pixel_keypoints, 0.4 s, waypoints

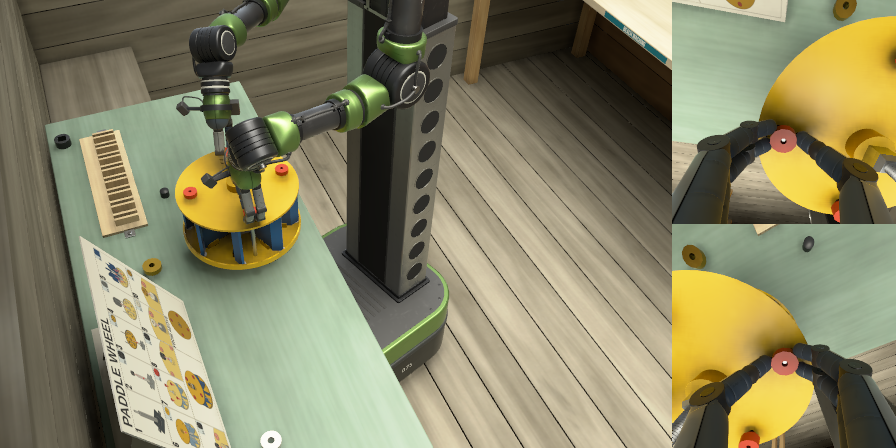R -246 -160 1619, 1 70 72, -4 -72 70, 23, tips 0 -21 145, 12 18 146, -12 19 146. L -175 -28 1489, 1 70 71, -43 -64 64, 22, tips 0 21 145, 12 -16 146, -12 -20 147. Base. Camera 1230, -1 -70 -71

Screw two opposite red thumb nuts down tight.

R382323500397395504379384497t500497500i500505500m500504500 L407411499401476492425479507t500504500i500494500m500496500 B500500500
